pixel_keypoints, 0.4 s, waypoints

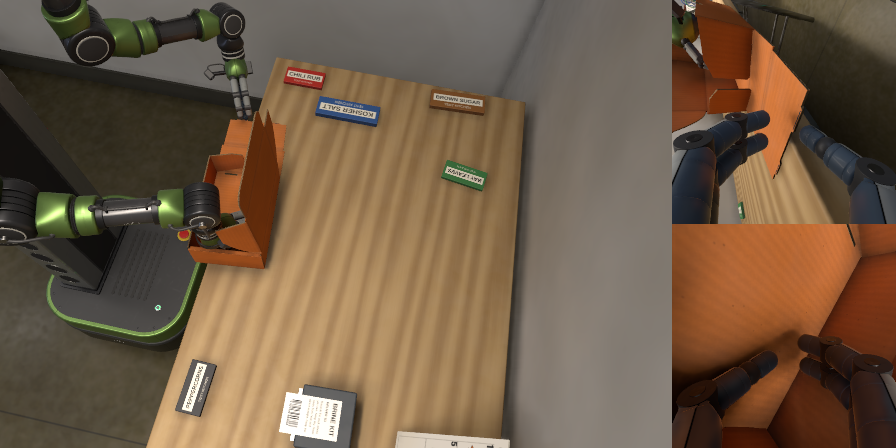R -212 16 1287, 45 1 89, 64 -70 -32, 18, tips 0 -14 142, 12 21 147, -12 21 147. L -245 -297 1435, 18 98 6, -12 -4 99, 27, tips 0 23 146, 12 -21 146, -12 -21 147. Base. Camera 1200, 2 -42 -91

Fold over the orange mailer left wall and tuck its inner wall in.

R380510505405522507419496502t500479506i500500500m500500500 L398288495407357499406352493t500500500i500500500m500501500 B500500500
